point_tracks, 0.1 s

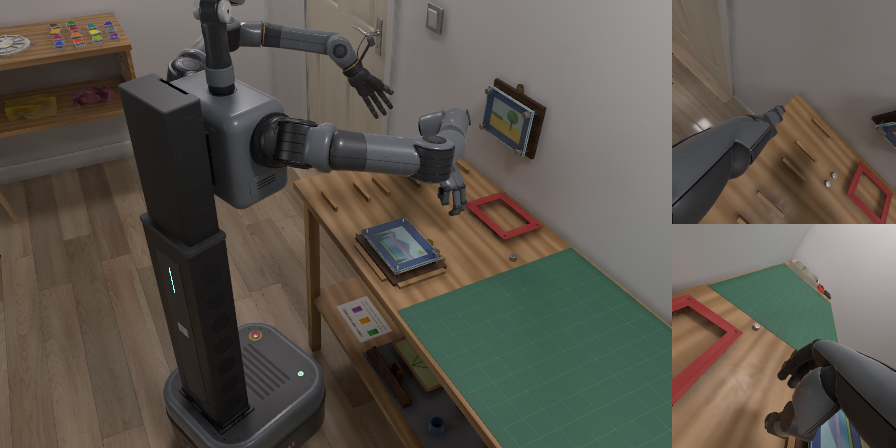R 315 -55 1657, -1 79 62, 37 57 -73, 45, tips 17 16 124, 26 78 124, 6 78 125, -13 40 67. L 153 -366 1838, 55 80 -22, -22 -11 -97, 27, tips 58 -103 74, 33 -140 101, 6 -153 101, -22 -144 97. Base. Camera 1867, 0 -79 -61
0: (454.1, 166.5, 1.583)
1: (442.6, 196.7, 1.681)
2: (454.6, 209.6, 1.633)
3: (0.017, 0.016, 0.124)
4: (0.026, 0.078, 0.124)
5: (0.006, 0.078, 0.125)
6: (-0.013, 0.040, 0.067)
10: (362.7, 74.9, 1.864)
11: (383.7, 101.8, 1.815)
12: (385.8, 106.4, 1.860)
13: (0.058, -0.103, 0.074)
14: (0.033, -0.140, 0.101)
15: (0.006, -0.153, 0.101)
16: (-0.022, -0.144, 0.097)
base: (0.000, 0.000, 0.000)

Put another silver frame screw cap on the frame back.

0: (456.2, 159.4, 1.610)
1: (443.4, 190.1, 1.706)
2: (458.3, 201.6, 1.661)
4: (0.026, 0.079, 0.124)
6: (-0.013, 0.040, 0.066)
10: (362.6, 74.9, 1.863)
11: (383.6, 101.7, 1.815)
12: (385.7, 106.3, 1.860)
14: (0.034, -0.142, 0.097)
15: (0.006, -0.152, 0.102)
